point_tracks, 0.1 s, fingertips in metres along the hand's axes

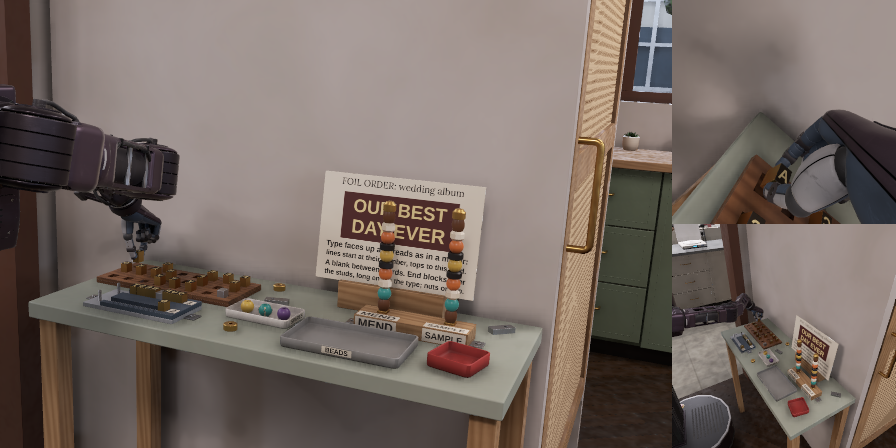R -410 59 1613, -5 98 21, 40 -18 90, 4, tips 13 28 104, 13 53 105, 6 37 55, -8 34 51, -18 33 46. Base. Camera 462, 5 -98 -21
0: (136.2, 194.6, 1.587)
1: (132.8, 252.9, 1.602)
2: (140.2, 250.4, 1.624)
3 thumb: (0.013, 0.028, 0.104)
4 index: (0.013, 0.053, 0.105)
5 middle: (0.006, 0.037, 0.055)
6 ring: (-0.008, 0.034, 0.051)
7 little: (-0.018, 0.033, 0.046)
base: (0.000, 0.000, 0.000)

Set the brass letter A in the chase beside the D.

0: (138.2, 188.4, 1.551)
1: (135.4, 247.9, 1.568)
2: (141.6, 245.9, 1.586)
3 thumb: (0.015, 0.042, 0.098)
4 index: (0.015, 0.038, 0.100)
5 middle: (0.006, 0.037, 0.054)
6 ring: (-0.008, 0.034, 0.050)
7 little: (-0.018, 0.033, 0.044)
